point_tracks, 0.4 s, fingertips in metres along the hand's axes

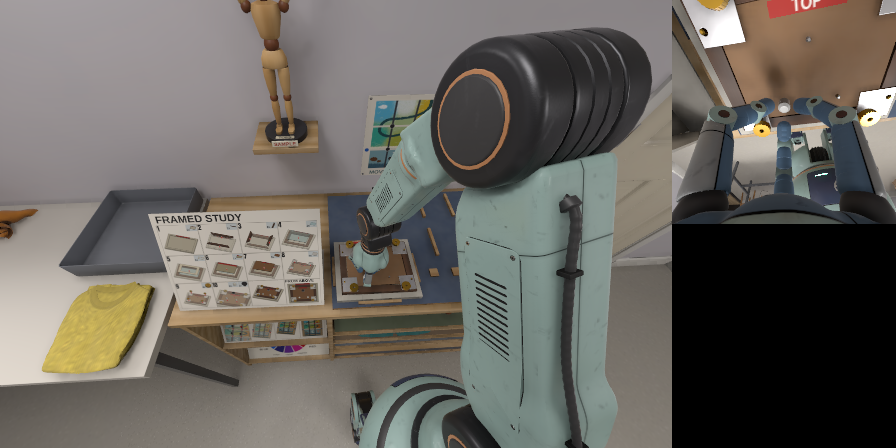R 89 143 728, 0 61 79, 81 47 -36, 26, tips 0 -21 147, 18 10 146, -18 10 146. Base. Camera 737, 0 -61 -80
0: (370.3, 250.7, 0.632)
1: (359.0, 267.9, 0.736)
2: (372.4, 276.3, 0.719)
3 thumb: (0.000, -0.021, 0.147)
4 index: (0.018, 0.010, 0.146)
5 middle: (-0.018, 0.010, 0.146)
base: (0.000, 0.000, 0.000)

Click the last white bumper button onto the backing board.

0: (401.1, 245.1, 0.618)
1: (384.9, 263.3, 0.722)
2: (399.8, 272.2, 0.705)
3 thumb: (0.000, -0.022, 0.147)
4 index: (0.019, 0.011, 0.147)
5 middle: (-0.019, 0.011, 0.146)
